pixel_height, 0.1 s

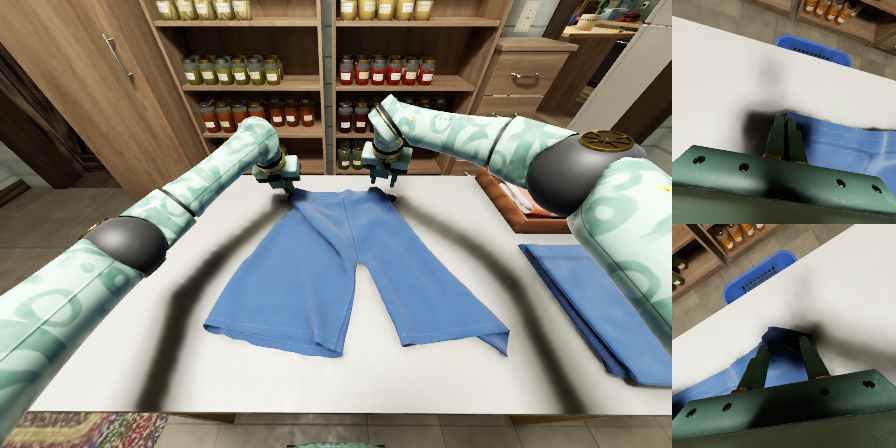R 132 366 526, 12 92 37, 95 0 -31, 42. L -138 397 533, 11 90 41, 99 -10 -4, 3. Base. Head 0 46. Camera 432, 0 72 70, 100 0 0

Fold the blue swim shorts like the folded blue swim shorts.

R387181064499513500500 L288187035500500500497 B500500500
